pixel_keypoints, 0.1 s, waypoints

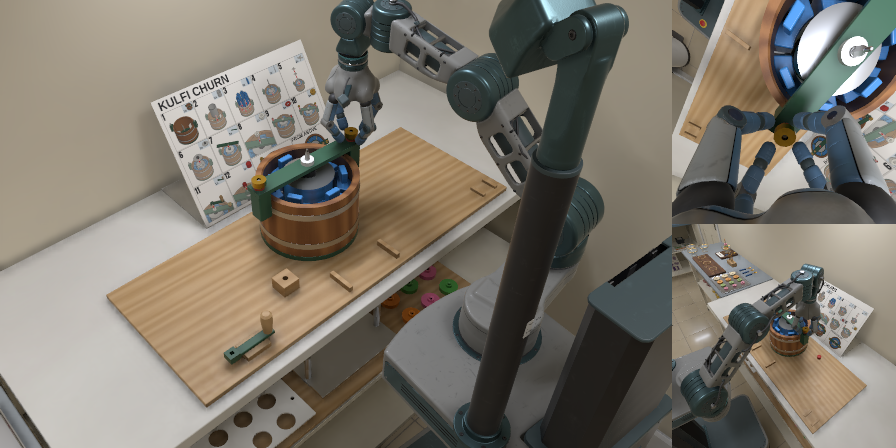R 34 -201 1438, 0 73 68, -56 -57 61, 41, tips 0 -30 157, 30 0 158, 0 30 157, -30 0 157. Base. Camera 1039, 0 -74 -68

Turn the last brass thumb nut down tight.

R515286501530363509499356492t500499500i499500500m500500500r501500500 B500500500
